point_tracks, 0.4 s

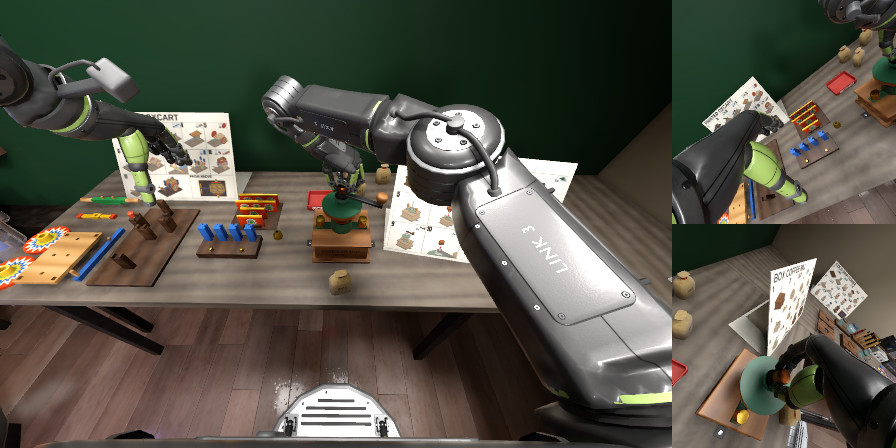R 16 -90 549, 0 69 73, 100 1 -1, 17, tips 15 30 124, 24 62 125, 6 62 125, -10 40 63, -21 39 57. L -294 -82 394, 0 69 73, 0 73 -69, 96, tips 15 12 123, 21 -106 124, 4 -106 125, -13 -107 122, -28 -104 102. Base. Head 0 47. Camera 559, 0 -69 -73
0: (342.6, 139.1, 0.462)
1: (333.8, 186.0, 0.549)
2: (348.9, 186.2, 0.549)
3: (0.015, 0.030, 0.124)
4: (0.024, 0.062, 0.125)
5: (0.006, 0.062, 0.125)
6: (-0.010, 0.040, 0.063)
7: (-0.021, 0.039, 0.057)
10: (119.9, 102.8, 0.306)
11: (148.4, 197.8, 0.354)
12: (182.9, 158.9, 0.433)
13: (0.015, 0.012, 0.123)
14: (0.021, -0.106, 0.124)
15: (0.004, -0.106, 0.125)
16: (-0.013, -0.107, 0.122)
17: (-0.028, -0.104, 0.102)
base: (0.000, 0.000, 0.000)
head: (0.004, 0.813)

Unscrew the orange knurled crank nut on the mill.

0: (342.9, 137.1, 0.459)
1: (338.0, 186.2, 0.542)
2: (345.5, 183.1, 0.551)
3: (0.016, 0.041, 0.120)
4: (0.023, 0.056, 0.123)
5: (0.005, 0.055, 0.123)
6: (-0.010, 0.040, 0.059)
7: (-0.021, 0.040, 0.053)
10: (119.9, 102.7, 0.306)
11: (148.3, 197.7, 0.353)
12: (182.9, 158.8, 0.433)
